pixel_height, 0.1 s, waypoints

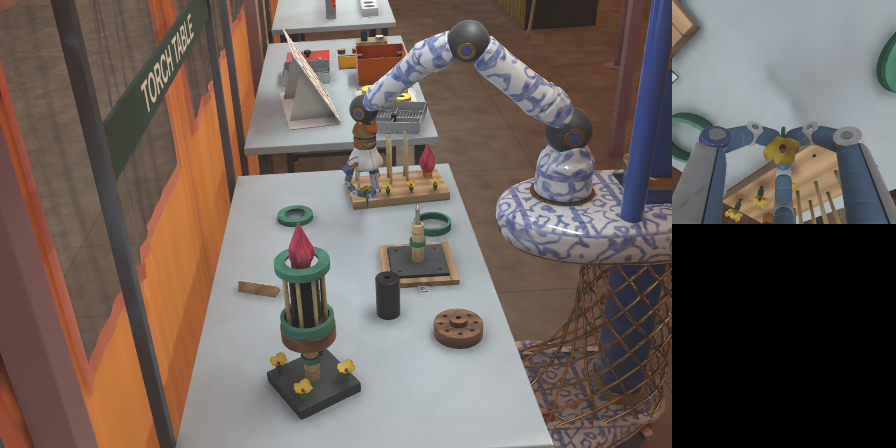R 31 906 1771, -1 100 1, -44 -1 90, 8, tips 0 -14 132, 10 5 133, -10 5 133. Base. Camera 985, -3 49 87, 100 6 0

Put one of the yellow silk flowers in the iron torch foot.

R359213079500464500492t500501500i495498497m505498497 B500500500
